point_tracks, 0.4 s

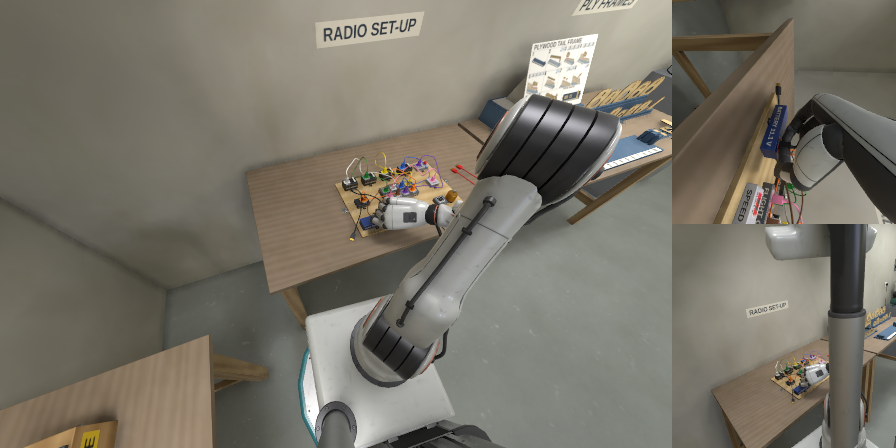R 177 -43 858, -26 -26 93, -96 17 -22, 1, tips 22 52 154, 25 83 156, 9 64 89, -14 61 80, -31 59 72. Base. Camera 715, 0 -59 -81
0: (397.5, 219.3, 0.747)
1: (383.7, 211.2, 0.861)
2: (378.8, 212.1, 0.856)
3: (0.022, 0.052, 0.154)
4: (0.025, 0.083, 0.156)
5: (0.009, 0.064, 0.089)
6: (-0.014, 0.061, 0.080)
7: (-0.031, 0.059, 0.072)
base: (0.000, 0.000, 0.000)

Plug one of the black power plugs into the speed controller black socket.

0: (397.6, 219.9, 0.751)
1: (384.1, 211.7, 0.865)
2: (378.9, 212.6, 0.860)
3: (0.022, 0.051, 0.154)
4: (0.025, 0.084, 0.156)
6: (-0.015, 0.061, 0.080)
